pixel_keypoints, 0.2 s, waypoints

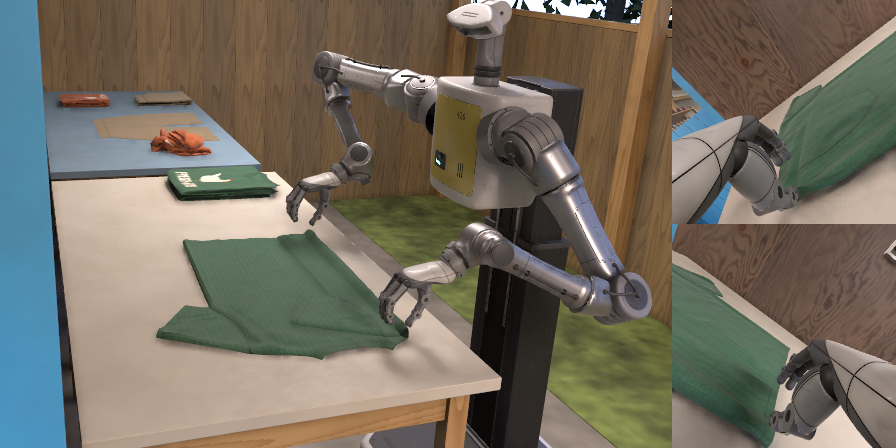R -89 -16 2184, -34 92 18, -87 -23 -43, 39, tips 14 23 134, 25 78 136, 7 78 135, -11 78 131. L 131 195 1643, -34 92 21, 88 24 41, 39, tips 14 -23 134, 25 -78 135, 7 -78 135, -11 -79 131. Base. Camera 749, 5 -95 -32

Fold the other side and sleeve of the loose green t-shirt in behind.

R480428500475491499459485501t500500500r500500501 L584562494576642495554636497t500500500i501500500m500499500r500500500 B500500500
